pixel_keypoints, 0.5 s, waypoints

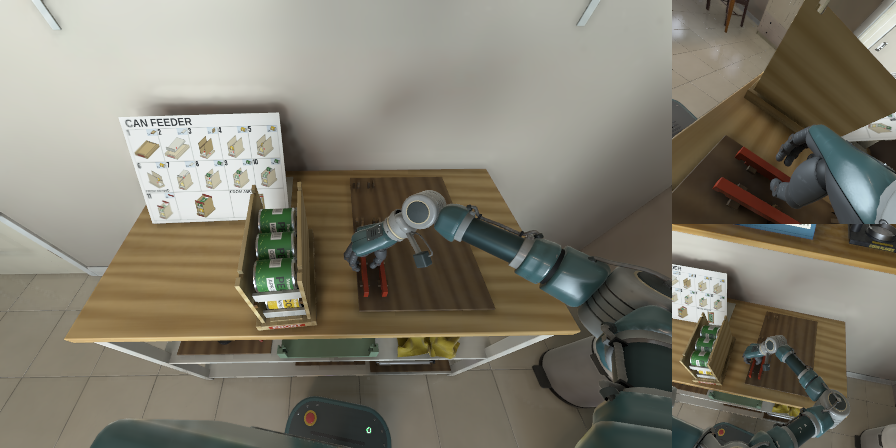R 75 104 650, 1 62 78, -100 2 0, 25, tips 15 27 124, 23 66 125, 6 67 125, -10 40 66, -21 39 60. Base. Head 9 52. Camera 1449, 0 -62 -79

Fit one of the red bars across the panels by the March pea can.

R530528526534565523520565523t500501500i500499500m500500500r500501500l500501500 B500499500 E497500
